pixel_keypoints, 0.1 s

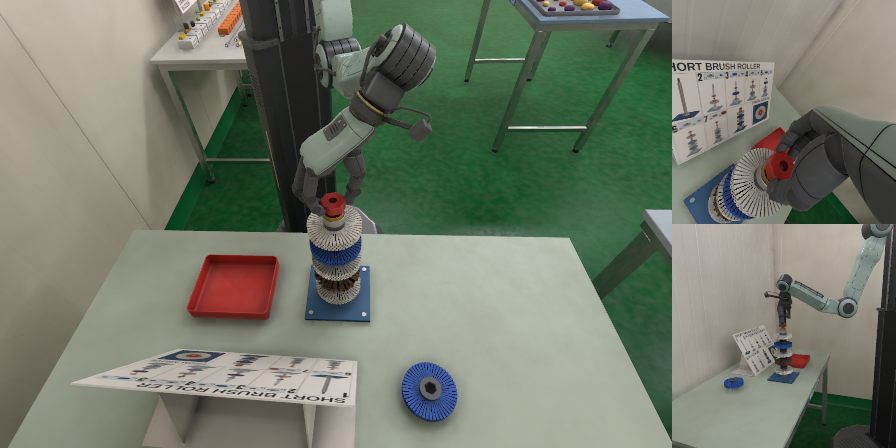R -5 -43 629, 4 66 75, -96 24 -16, 38, tips 20 28 148, 31 85 149, 8 85 149, -13 48 76. Base. Camera 783, -4 -66 -75

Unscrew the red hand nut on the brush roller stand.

R493384498506458498485469498t502529491i498485496m500485495r500500498 B500500500
